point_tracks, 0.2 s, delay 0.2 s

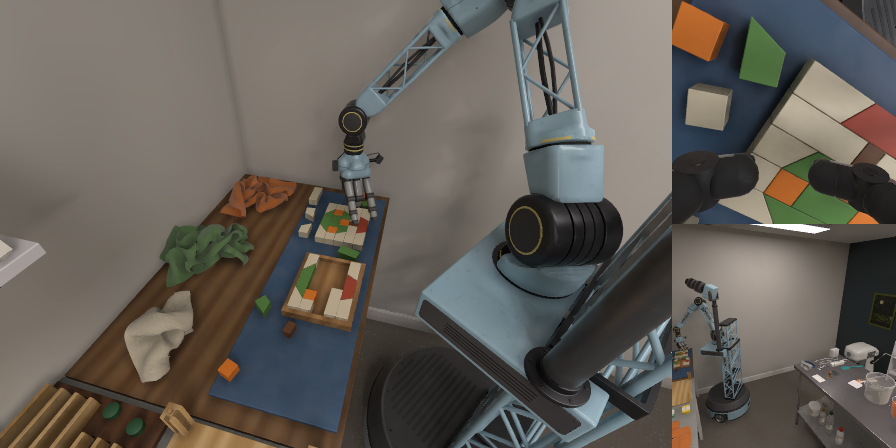R 50 -78 1033, -1 80 60, 29 58 -76, 31, tips 0 -28 158, 30 124 157, 0 26 161, -30 122 160. Camera 687, 3 -76 -65
0: (351.6, 167.2, 0.961)
1: (347.5, 195.8, 1.052)
2: (352.6, 203.7, 1.014)
3: (0.000, -0.028, 0.158)
4: (0.030, 0.124, 0.157)
5: (0.000, 0.026, 0.161)
6: (-0.030, 0.122, 0.160)

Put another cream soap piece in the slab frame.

0: (353.8, 161.3, 1.017)
1: (350.5, 188.6, 1.110)
2: (352.9, 196.2, 1.070)
4: (0.030, 0.125, 0.157)
6: (-0.030, 0.126, 0.156)
